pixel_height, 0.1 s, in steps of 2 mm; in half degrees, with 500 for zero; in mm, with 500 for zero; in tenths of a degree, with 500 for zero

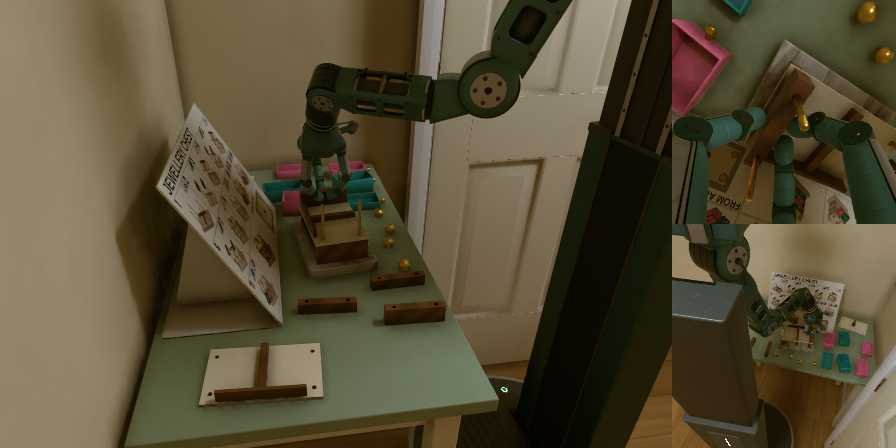R -29 432 897, 2 100 -1, 27 -2 -96, 18, tips 0 -28 152, 11 6 148, -10 6 149. Base. Camera 1331, 0 49 87, 100 1 0

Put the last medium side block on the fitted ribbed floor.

R323192450500500500511t500502500i508505504m491505503 B500500500
